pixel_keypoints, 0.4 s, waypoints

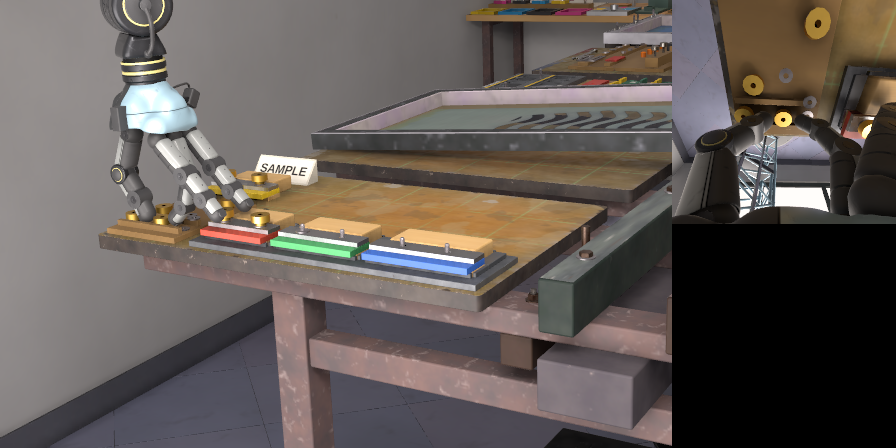R -239 -21 1532, 8 96 27, 83 9 -55, 29, tips 0 -27 176, 30 122 159, 0 25 178, -30 125 157. Base. Camera 431, -6 -96 -28

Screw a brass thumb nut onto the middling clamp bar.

R315350501312476502340481500t500500500i500503497m500500500r500500500 B500500500
